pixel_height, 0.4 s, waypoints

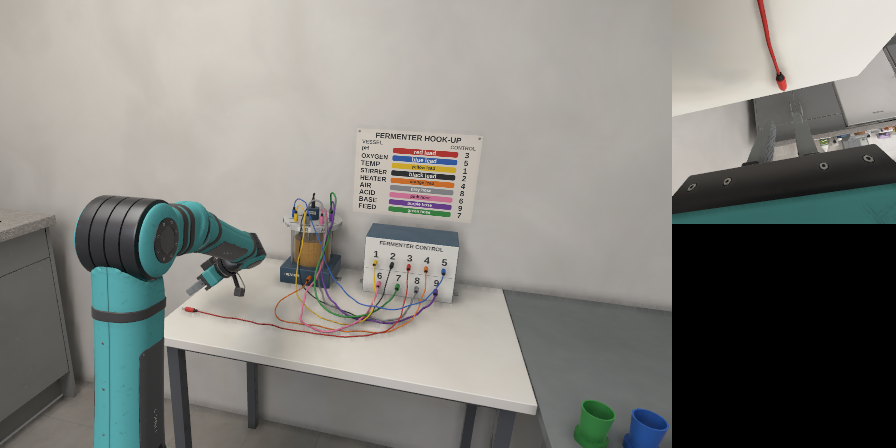R -395 575 1151, -75 63 18, -23 1 -97, 25. Camera 652, 1 30 95, 100 -4 0

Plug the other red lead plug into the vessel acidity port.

R192307016500501503500
